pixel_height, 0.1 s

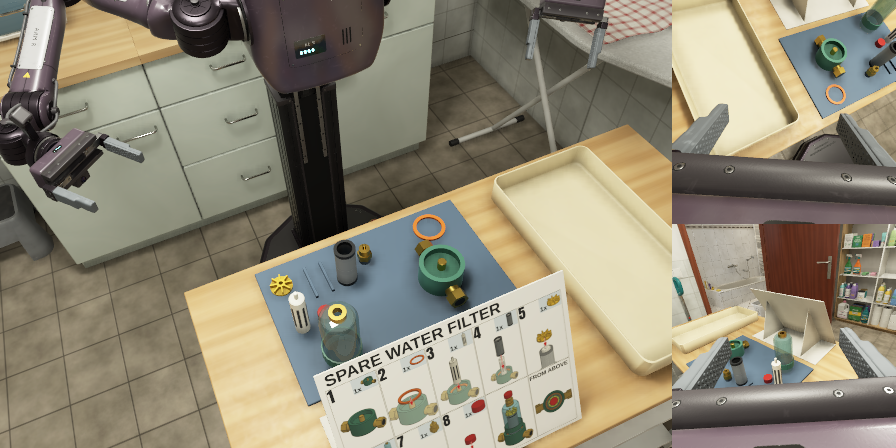R -412 676 657, 90 7 -43, -43 -2 -90, 110. L 388 715 965, -19 73 -65, -98 -13 14, 110. Base. Camera 1046, -5 78 63, 100 7 0

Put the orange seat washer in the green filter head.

R122183360501501503460 L553063319500502499460 B500500500
